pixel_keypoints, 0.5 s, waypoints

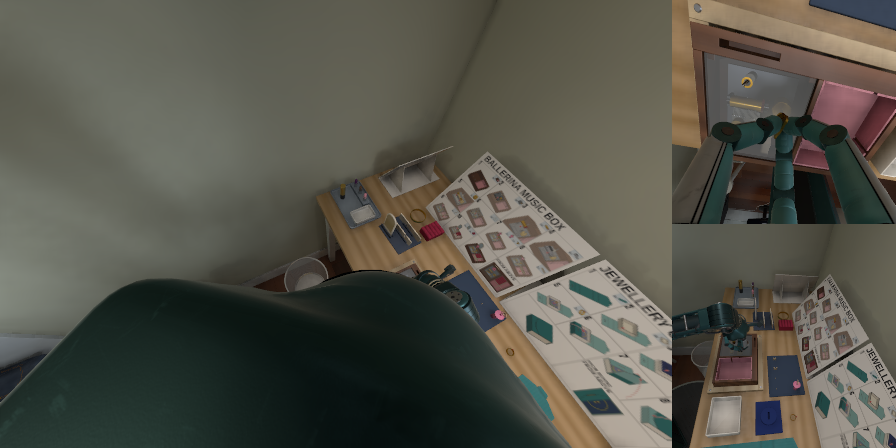R 260 237 728, 0 48 88, 14 87 -48, 0, tips 0 -11 152, 6 3 152, -6 3 151. Base. Camera 1607, 0 -48 -88

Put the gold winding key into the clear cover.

R590595504578603503575611505t501512494i485492490m512487490 B500500499
